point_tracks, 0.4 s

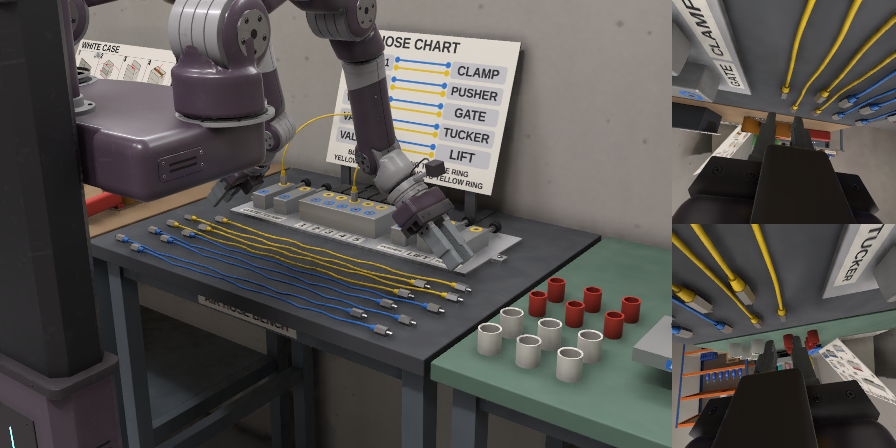R 202 56 1460, 59 79 -20, 63 -28 73, 24. L -235 -56 1794, -54 52 66, -63 28 -73, 24. Base. Camera 621, -2 -94 -34
0: (413.6, 200.2, 1.484)
1: (450.4, 261.0, 1.444)
2: (464.4, 252.8, 1.476)
10: (247.3, 162.0, 1.714)
11: (211.3, 198.0, 1.778)
12: (227.0, 192.5, 1.810)
base: (0.000, 0.000, 0.000)

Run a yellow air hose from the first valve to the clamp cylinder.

0: (414.5, 206.6, 1.492)
1: (450.6, 267.3, 1.452)
2: (463.9, 259.8, 1.481)
10: (247.9, 168.1, 1.720)
11: (212.7, 203.4, 1.785)
12: (226.9, 198.3, 1.815)
